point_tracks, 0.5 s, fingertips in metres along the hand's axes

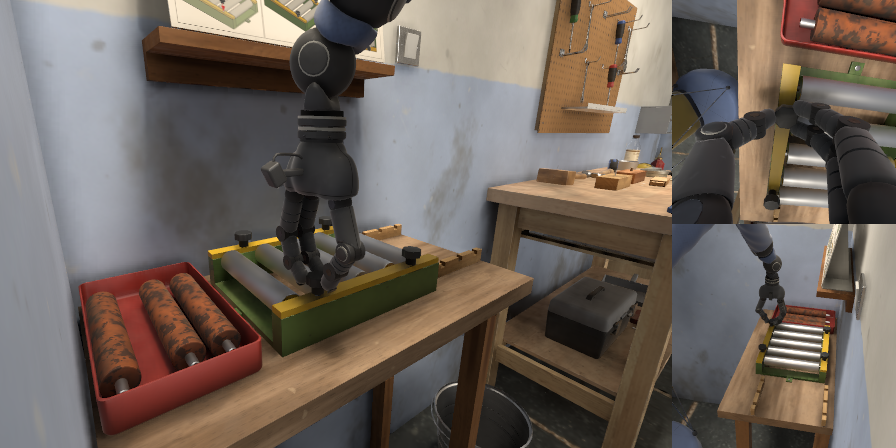R -23 66 480, -3 96 28, -68 -22 70, 18, tips 0 -21 175, 15 20 178, -15 20 177. Base. Camera 298, 2 -96 -27
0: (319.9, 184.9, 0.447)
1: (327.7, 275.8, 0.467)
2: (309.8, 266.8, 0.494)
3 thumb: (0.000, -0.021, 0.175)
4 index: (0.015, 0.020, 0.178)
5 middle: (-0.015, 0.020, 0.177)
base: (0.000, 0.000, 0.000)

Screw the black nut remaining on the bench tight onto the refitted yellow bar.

0: (317.1, 186.5, 0.448)
1: (315.1, 276.2, 0.469)
2: (317.5, 269.2, 0.492)
3 thumb: (0.000, 0.004, 0.164)
4 index: (0.015, -0.001, 0.169)
5 middle: (-0.015, 0.000, 0.170)
